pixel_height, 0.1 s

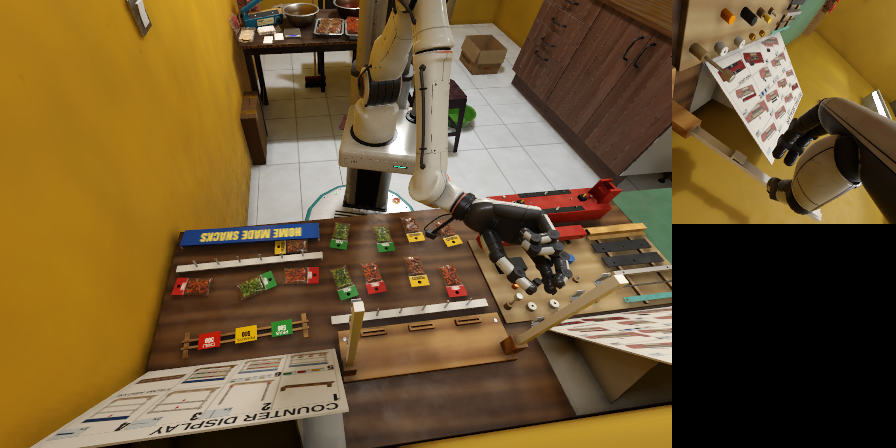R 394 522 261, 15 -3 -99, 99 5 14, 28, tips 21 41 176, 33 91 178, 9 91 178, -14 57 94, -31 56 84. Base. Camera 743, 1 79 61, 100 -1 0

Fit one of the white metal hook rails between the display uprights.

R539282220500500500501t500500500i500500500m500500499r500500499l500500500 B499486511
